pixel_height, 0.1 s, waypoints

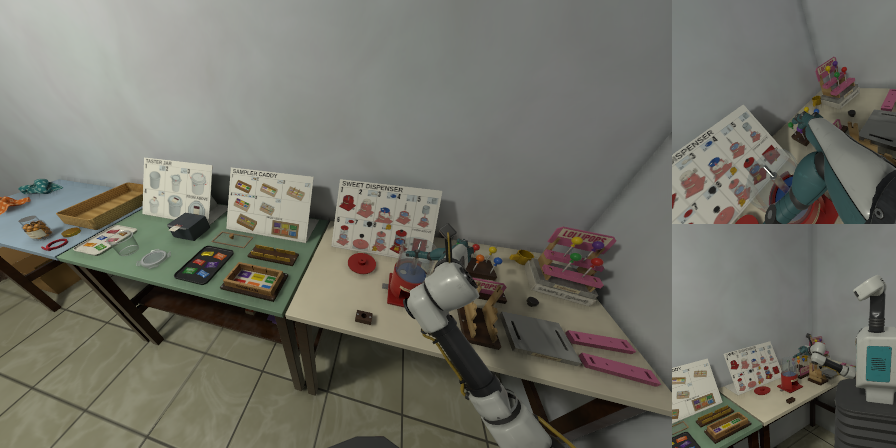R 275 425 474, -24 48 84, 96 0 27, 96, tips 15 -36 107, 21 129 108, 4 130 109, -12 130 105, -30 122 87. Base. Camera 681, 0 59 81, 100 0 0

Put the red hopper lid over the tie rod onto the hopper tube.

R432246258t500500500i500500499m500500500r500500501l499502497 B500500500
